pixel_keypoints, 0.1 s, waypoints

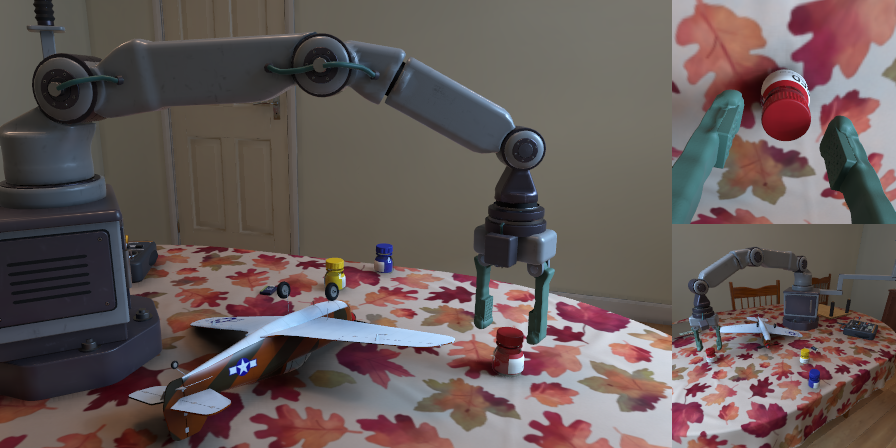R 217 123 681, 2 97 24, 73 15 -66, 53. Camera 1115, 0 -97 -25

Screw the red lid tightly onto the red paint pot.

R668448484
